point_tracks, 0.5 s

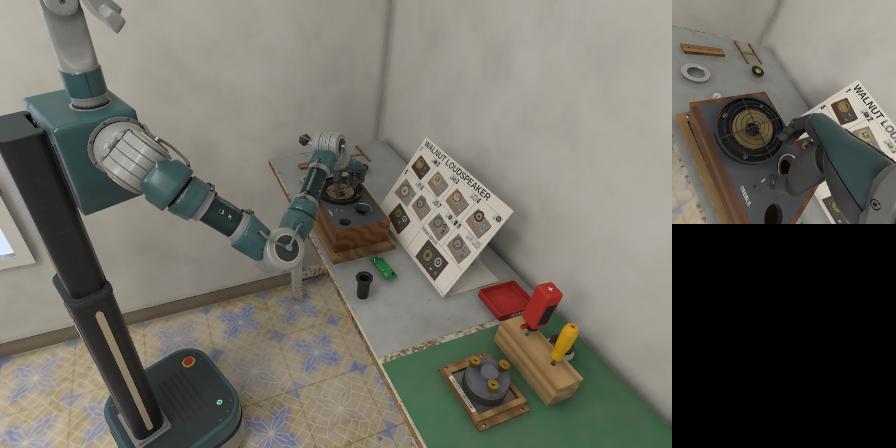R 28 -108 1328, -3 78 63, 61 -48 63, 54, tips 15 12 125, 24 82 126, 6 82 126, -10 40 66, -21 39 59. Base. Camera 898, 3 -79 -62
0: (346.1, 152.6, 1.252)
1: (336.9, 192.8, 1.304)
2: (351.5, 182.2, 1.351)
3: (0.015, 0.012, 0.125)
4: (0.024, 0.082, 0.126)
5: (0.006, 0.082, 0.126)
6: (-0.010, 0.040, 0.066)
7: (-0.021, 0.039, 0.059)
base: (0.000, 0.000, 0.000)

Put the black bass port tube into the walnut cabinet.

0: (354.0, 175.4, 1.159)
1: (341.7, 217.2, 1.212)
2: (360.9, 206.2, 1.256)
3: (0.015, 0.011, 0.125)
4: (0.024, 0.083, 0.126)
5: (0.006, 0.083, 0.126)
7: (-0.021, 0.039, 0.060)
